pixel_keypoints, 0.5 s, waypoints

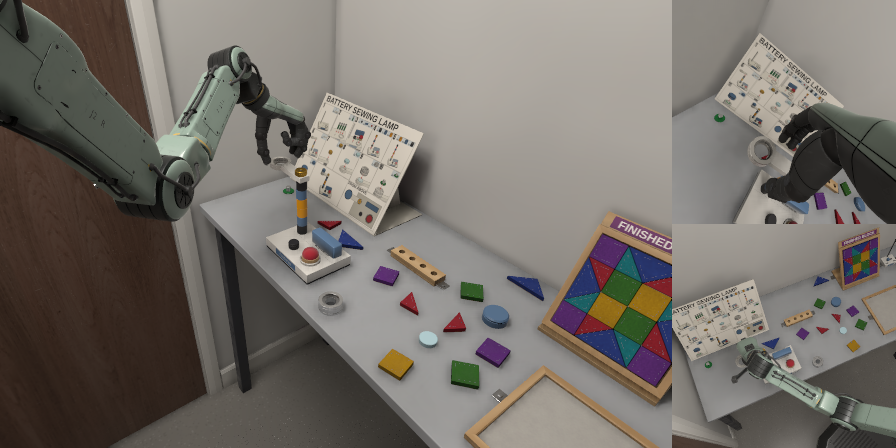R -135 -174 1122, -2 84 54, 78 -33 54, 63, tips 19 15 148, 31 97 150, 8 97 150, -13 49 80. Base. Camera 704, 2 -84 -54

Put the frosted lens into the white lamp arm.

R486355421477437424496421428t500507501i500491500m500491500r500499500 B500500500
